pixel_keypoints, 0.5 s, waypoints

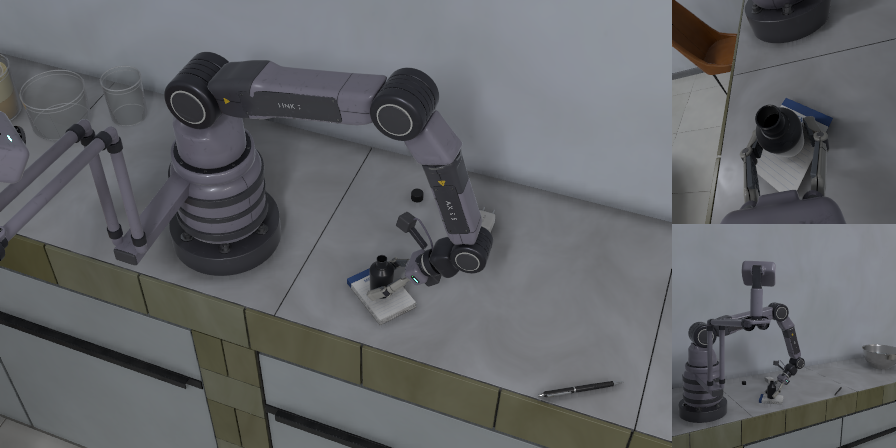R 77 99 1638, -70 30 65, 30 -70 65, 50. Camera 1290, -3 -69 -72

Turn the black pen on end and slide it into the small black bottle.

R597535485536591483549539488
